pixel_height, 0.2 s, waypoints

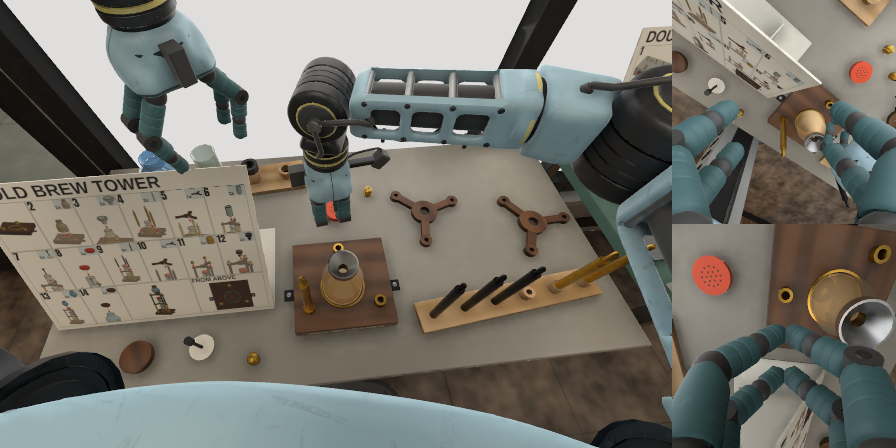R -13 431 288, 0 100 1, 23 0 -97, 0, tips 19 -5 131, 19 8 130, -19 6 131, -19 -6 131. L -163 257 281, 0 100 0, 72 0 70, 65, tips 18 41 131, 19 -40 131, -19 -40 131, -19 40 131. Base. Camera 616, 0 85 52, 100 0 0

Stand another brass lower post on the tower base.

R329211185500500500501t500500500i500498499m500498499r500502499 L201136359500500500501t500500500i500500500m500500500r500501500 B500500500
